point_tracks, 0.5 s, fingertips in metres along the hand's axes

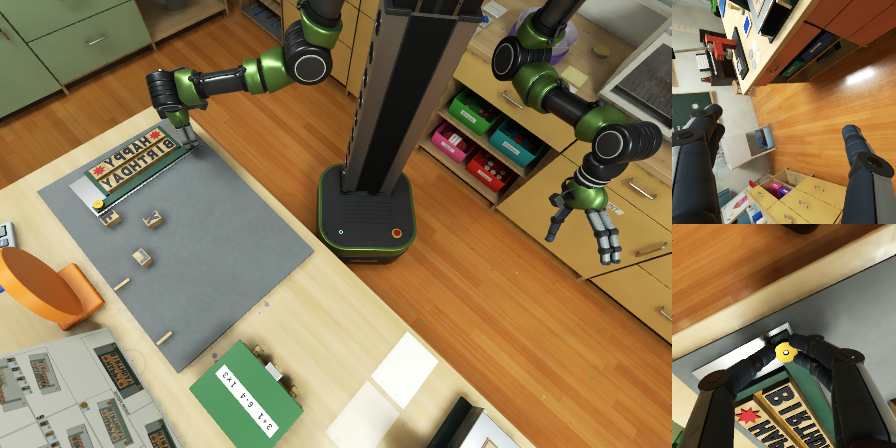R -443 -254 982, -6 50 87, 45 79 -42, 14, tips 0 -17 144, 12 13 146, -12 17 147. L 537 48 720, 8 96 26, -19 -24 95, 126, tips 0 75 145, 12 -74 147, -12 -74 147. Base. Camera 869, 10 -41 -91
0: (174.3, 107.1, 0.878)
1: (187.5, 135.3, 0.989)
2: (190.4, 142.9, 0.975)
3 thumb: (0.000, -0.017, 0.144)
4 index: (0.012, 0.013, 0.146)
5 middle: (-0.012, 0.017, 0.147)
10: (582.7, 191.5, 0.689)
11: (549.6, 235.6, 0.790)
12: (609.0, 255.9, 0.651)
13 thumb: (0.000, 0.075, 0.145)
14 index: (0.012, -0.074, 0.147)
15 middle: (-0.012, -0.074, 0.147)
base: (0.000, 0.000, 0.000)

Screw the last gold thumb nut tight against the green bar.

0: (171.8, 105.6, 0.871)
1: (184.5, 133.4, 0.984)
2: (190.9, 142.3, 0.967)
3 thumb: (0.000, -0.021, 0.145)
4 index: (0.012, 0.019, 0.146)
5 middle: (-0.012, 0.020, 0.147)
10: (582.7, 191.6, 0.689)
11: (549.5, 235.7, 0.790)
12: (609.0, 256.1, 0.651)
